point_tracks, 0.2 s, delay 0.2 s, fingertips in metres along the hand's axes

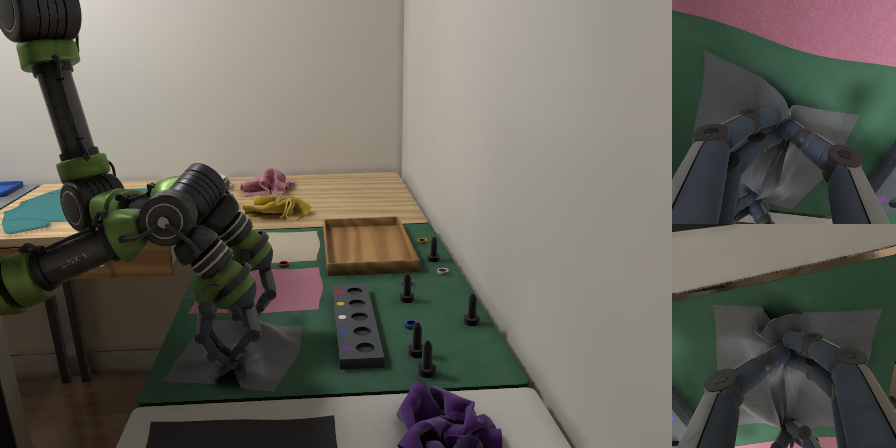R -160 200 876, 2 94 33, -100 1 5, 0, tips 0 -3 143, 12 8 145, -12 9 145. L -150 157 996, 2 95 33, 99 -7 13, 0, tips 0 4 145, 12 -11 144, -12 -7 147. Base. Camera 509, -2 -94 -33
0: (223.8, 282.2, 0.836)
1: (237.2, 353.2, 0.875)
2: (224.3, 353.2, 0.876)
3 thumb: (0.000, -0.003, 0.143)
4 index: (0.012, 0.008, 0.145)
5 middle: (-0.012, 0.009, 0.145)
10: (244.2, 248.9, 0.957)
11: (255.1, 312.2, 0.997)
12: (243.6, 313.2, 0.994)
13 thumb: (0.000, 0.004, 0.145)
14 index: (0.012, -0.011, 0.144)
15 middle: (-0.012, -0.007, 0.147)
base: (0.000, 0.000, 0.000)

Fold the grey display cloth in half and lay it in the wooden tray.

0: (224.1, 280.2, 0.835)
1: (237.4, 351.4, 0.874)
2: (224.5, 351.3, 0.875)
3 thumb: (0.000, 0.004, 0.140)
4 index: (0.012, 0.001, 0.143)
5 middle: (-0.012, 0.002, 0.142)
10: (243.9, 247.3, 0.955)
11: (254.8, 310.7, 0.996)
12: (243.3, 311.7, 0.993)
13 thumb: (0.000, -0.009, 0.138)
14 index: (0.012, -0.008, 0.143)
15 middle: (-0.012, 0.005, 0.142)
